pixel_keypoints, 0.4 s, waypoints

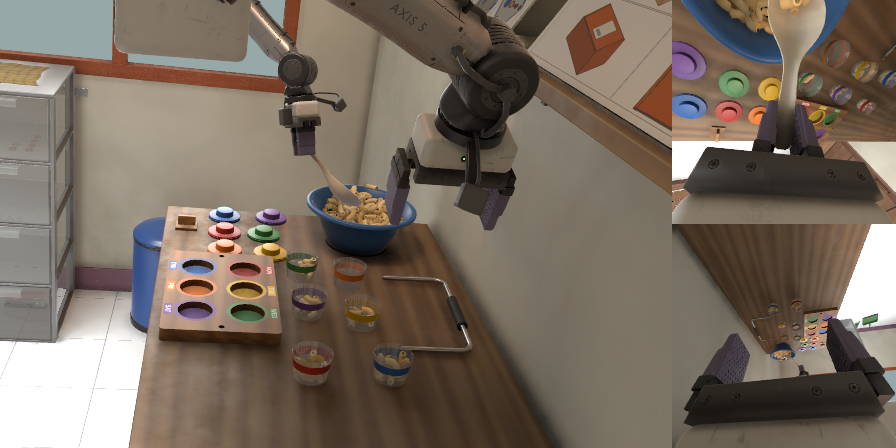R 113 -17 858, -18 74 65, -98 -6 -20, 94. L -70 -163 1768, 7 99 12, 37 9 -92, 18. Base. Camera 775, 13 -91 -39

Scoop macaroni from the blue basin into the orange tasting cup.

R635336499 L448315458465396479461395469 B500500500
